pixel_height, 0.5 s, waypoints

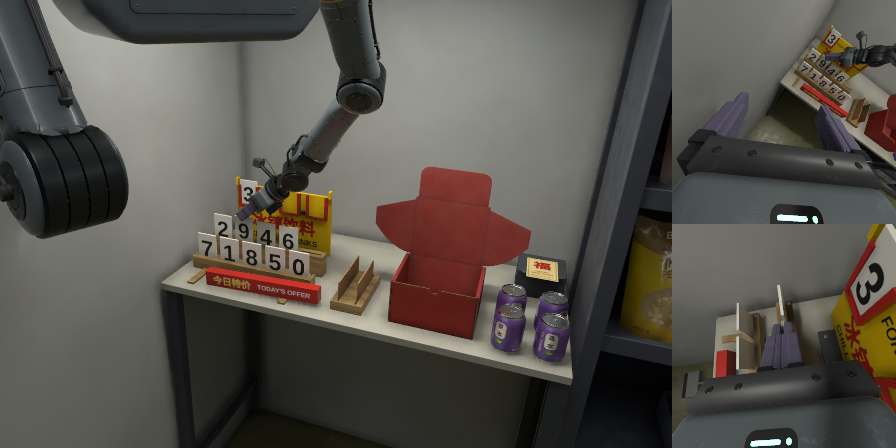R -238 572 1392, -71 65 26, 34 0 94, 4. L -457 293 926, 0 64 77, 99 -13 10, 94. Base. Camera 711, 1 39 92, 100 -4 0

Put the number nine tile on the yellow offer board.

R247181227500500500496 L073162418 B500500500
